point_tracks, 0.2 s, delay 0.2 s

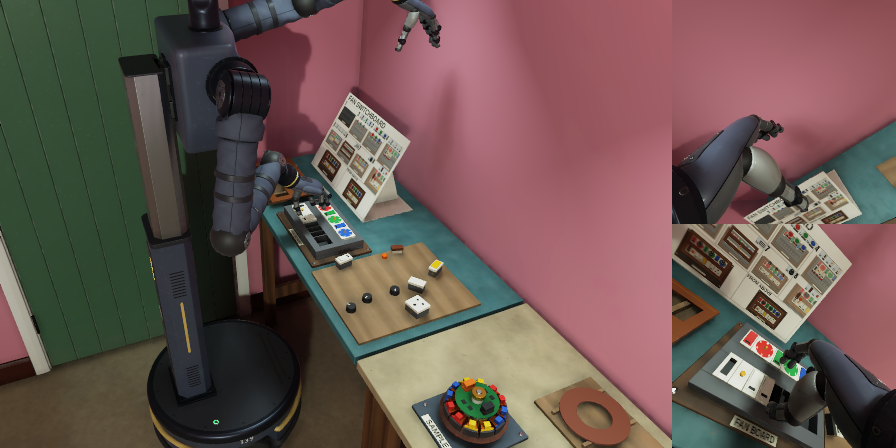R -78 -48 1753, 4 80 60, 90 -29 32, 62, tips 16 10 124, 25 87 125, 6 87 125, -10 40 66, -22 39 60. L 222 -485 1553, -3 82 57, -91 21 -35, 96, tips 15 12 123, 21 -106 124, 4 -106 125, -13 -107 122, -28 -104 102. Base. Camera 1853, 3 -82 -57
0: (306.8, 174.0, 1.681)
1: (297.2, 211.2, 1.740)
2: (321.9, 203.7, 1.766)
3: (0.016, 0.010, 0.124)
4: (0.025, 0.087, 0.125)
5: (0.006, 0.087, 0.125)
6: (-0.010, 0.040, 0.066)
7: (-0.022, 0.039, 0.060)
10: (422.2, -2.2, 1.485)
11: (398.2, 46.2, 1.533)
12: (435.1, 42.0, 1.573)
13: (0.015, 0.012, 0.123)
14: (0.021, -0.106, 0.124)
15: (0.004, -0.106, 0.125)
16: (-0.013, -0.107, 0.122)
17: (-0.028, -0.104, 0.102)
base: (0.000, 0.000, 0.000)

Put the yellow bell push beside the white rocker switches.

0: (337.0, 177.7, 1.634)
1: (327.3, 216.0, 1.690)
2: (348.2, 207.9, 1.721)
3: (0.015, 0.013, 0.124)
4: (0.024, 0.082, 0.125)
5: (0.006, 0.081, 0.126)
7: (-0.021, 0.039, 0.059)
10: (422.0, -2.1, 1.484)
11: (398.1, 46.3, 1.532)
12: (435.0, 42.0, 1.573)
